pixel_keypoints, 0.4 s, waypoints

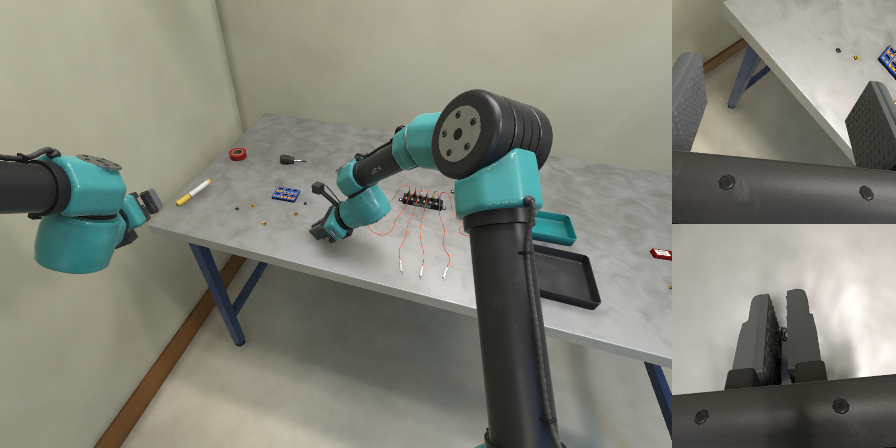R -50 19 895, -68 34 64, 31 -66 68, 9. L -395 -28 620, -25 -25 93, 91 -39 14, 94. Camera 655, 0 -72 -69

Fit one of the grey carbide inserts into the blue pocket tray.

R511475491478503495481496489
